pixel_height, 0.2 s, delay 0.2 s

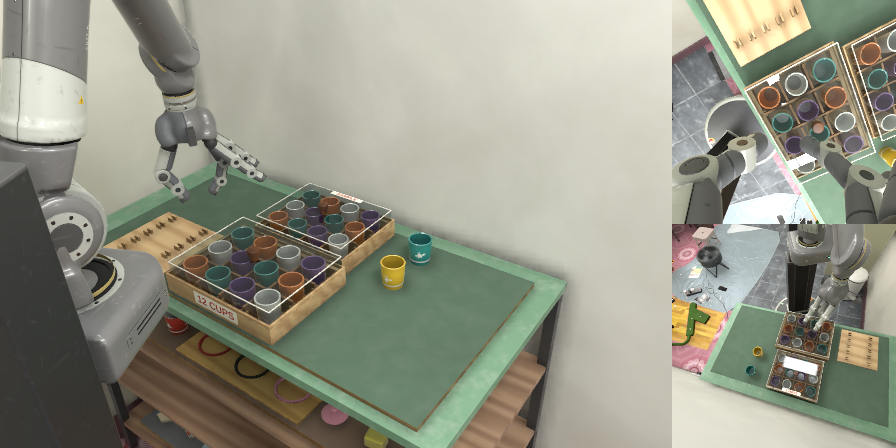R -302 572 1091, 1 100 3, 92 -2 38, 36, tips 0 -31 176, 30 125 157, 0 29 178, -30 122 160. Base. Camera 835, -2 52 85, 100 5 0

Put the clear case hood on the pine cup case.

R172186266496500501500t500500501i500500500m500500500r500504496 B500500500
